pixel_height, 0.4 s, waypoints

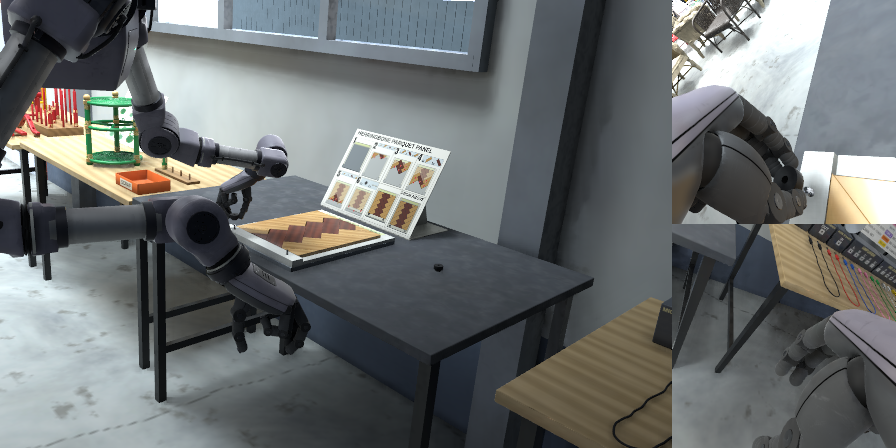R -71 468 846, 0 100 0, 97 0 22, 56, tips 15 11 124, 24 82 125, 5 82 125, -11 40 66, -27 38 59. L -250 536 1703, 0 100 0, 99 0 -16, 18, tips 15 -30 124, 22 -62 125, 5 -64 125, -12 -42 56, -28 -40 51. Base. Camera 613, 2 30 95, 100 -7 0

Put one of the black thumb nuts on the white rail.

R266342145500500500501t500500500i500500500m500499500r500500500l500500500 L234217064501501500485t501488497i500506498m500506498r500500501l500500501
